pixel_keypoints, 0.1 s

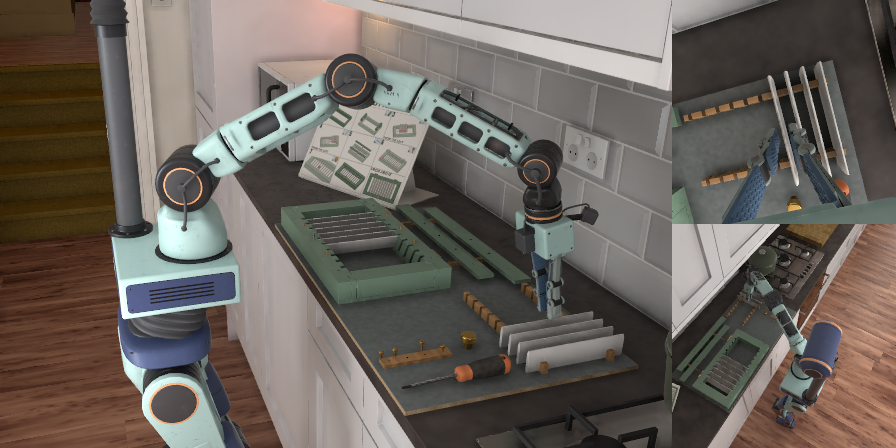R 394 147 1348, 18 89 42, 32 35 -88, 19. Base. Camera 712, 1 -93 -36

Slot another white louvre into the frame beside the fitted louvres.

R706535501705612501717626501 B500500500
